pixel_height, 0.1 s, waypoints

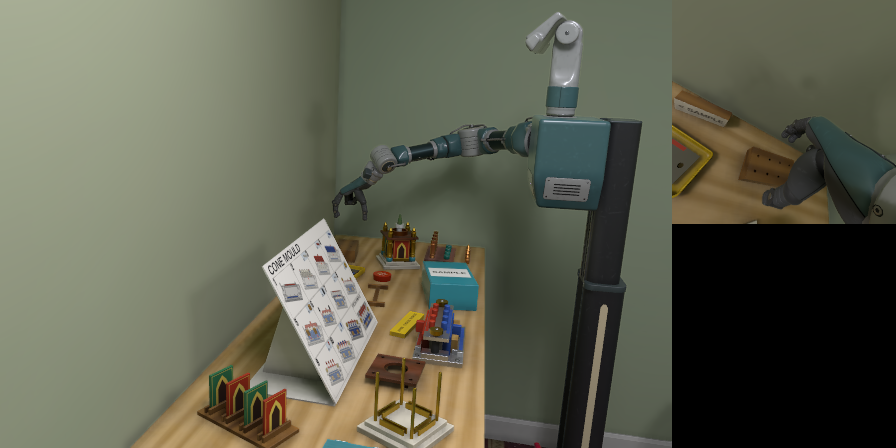R 63 454 1993, 3 100 7, -92 0 38, 84, tips 15 -3 124, 24 96 125, 7 96 125, -10 40 66, -21 39 59. Base. Camera 617, 1 24 97, 100 -3 0

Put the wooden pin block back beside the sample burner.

R350215162500500500501t500499500i500500500m500500500r500501499l500500500 B500500500
